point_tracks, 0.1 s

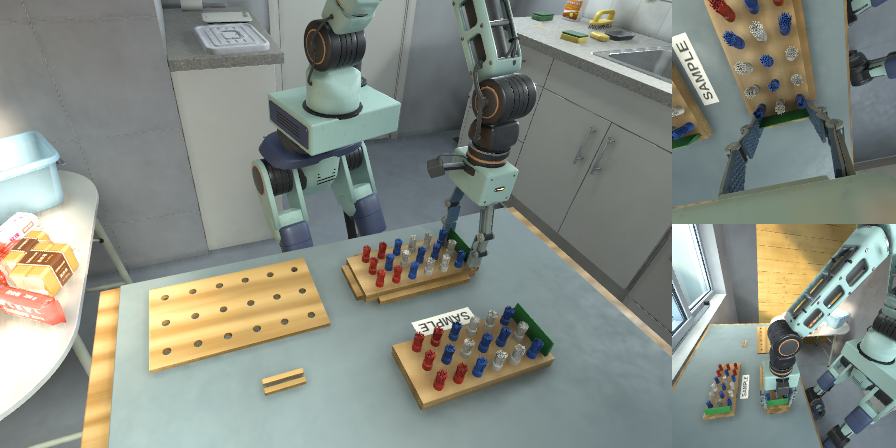R 237 35 773, -3 78 63, -34 -60 73, 75. Base. Camera 563, 4 -78 -63
0: (475.7, 188.9, 0.698)
1: (475.0, 258.1, 0.739)
2: (446.7, 226.4, 0.808)
base: (0.000, 0.000, 0.000)

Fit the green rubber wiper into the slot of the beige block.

0: (475.4, 190.1, 0.701)
1: (477.6, 262.1, 0.735)
2: (444.3, 224.7, 0.817)
